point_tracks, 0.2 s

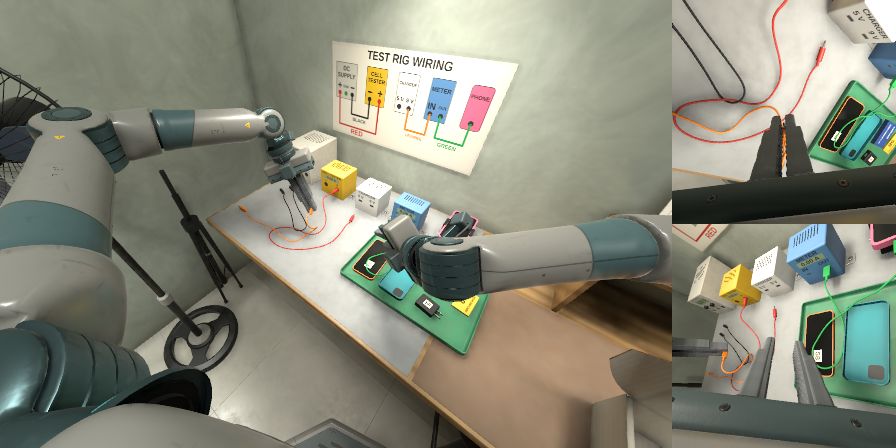R 115 33 583, -14 -10 98, 55 82 16, 26. L -76 -52 742, 36 75 55, 93 -29 -22, 6. Base. Head 23 44. Camera 1446, 0 -72 -69
0: (404.5, 246.8, 0.465)
1: (378.4, 229.0, 0.579)
2: (388.2, 244.5, 0.587)
10: (292.1, 171.6, 0.677)
11: (314.0, 204.5, 0.740)
12: (306.3, 207.1, 0.745)
base: (0.000, 0.000, 0.000)
head: (0.398, 0.761)

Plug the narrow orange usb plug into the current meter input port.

0: (404.4, 246.9, 0.465)
1: (378.4, 229.1, 0.579)
2: (388.2, 244.6, 0.587)
10: (311.2, 181.9, 0.658)
11: (336.6, 214.5, 0.706)
12: (331.0, 216.4, 0.716)
